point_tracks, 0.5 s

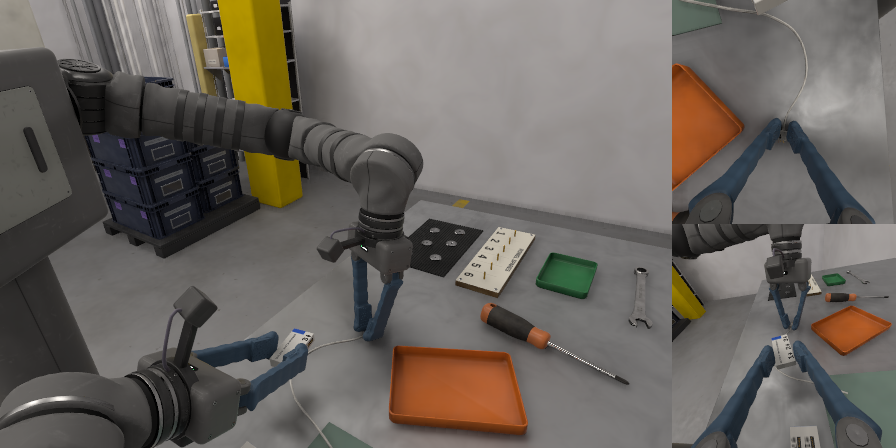R -66 156 518, 53 0 85, 84 19 -52, 29. L 51 160 667, -7 93 37, -51 -35 79, 10. Camera 458, -8 -89 -44
0: (202.1, 384.0, 0.415)
1: (265.1, 345.3, 0.530)
2: (296.6, 359.3, 0.505)
10: (375.8, 256.5, 0.623)
11: (362.4, 320.8, 0.679)
12: (373.4, 331.2, 0.655)

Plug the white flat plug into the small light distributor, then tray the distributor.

0: (202.3, 384.2, 0.416)
1: (268.2, 346.8, 0.528)
2: (293.6, 358.1, 0.507)
10: (373.9, 233.3, 0.602)
11: (360.3, 303.0, 0.654)
12: (371.1, 311.1, 0.635)
